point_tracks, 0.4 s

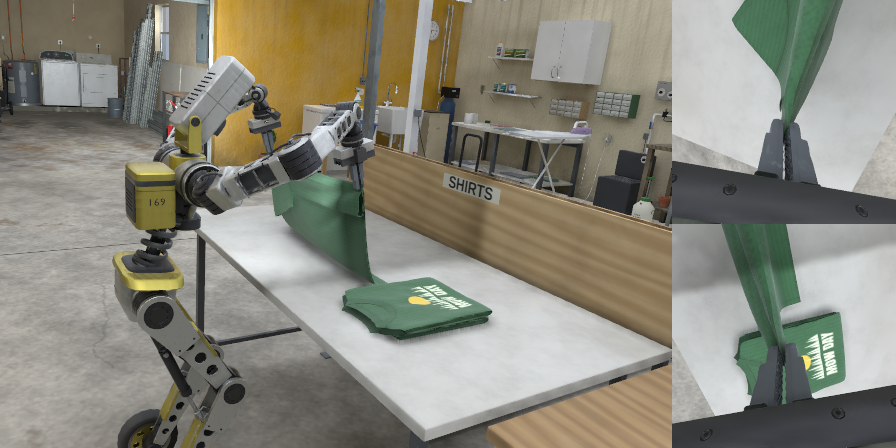R 65 -116 1685, 16 90 40, 84 -33 42, 6. L -249 -284 2192, 16 90 40, -85 33 -41, 4. Base. Camera 1465, 8 -96 -27
0: (351.5, 143.1, 1.637)
1: (353.8, 184.3, 1.679)
2: (361.2, 181.6, 1.690)
10: (262.1, 116.3, 2.144)
11: (265.9, 148.4, 2.187)
12: (271.7, 146.6, 2.197)
base: (0.000, 0.000, 0.000)

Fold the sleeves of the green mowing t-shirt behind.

0: (347.2, 128.9, 1.616)
1: (352.1, 170.3, 1.662)
2: (359.8, 166.9, 1.673)
10: (257.8, 105.2, 2.125)
11: (263.7, 137.4, 2.171)
12: (269.8, 135.1, 2.181)
